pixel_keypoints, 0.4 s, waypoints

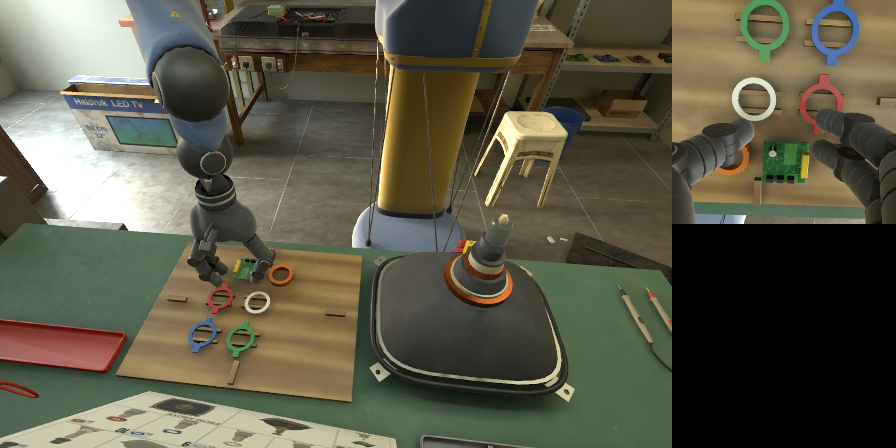R -192 97 674, -1 76 65, -99 -8 8, 51, tips 0 -38 176, 15 36 178, -15 36 178. Base. Camera 625, -1 -71 -70

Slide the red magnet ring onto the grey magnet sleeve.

R363529503398592513363587513t500500500i500500500m500500500 B500500500
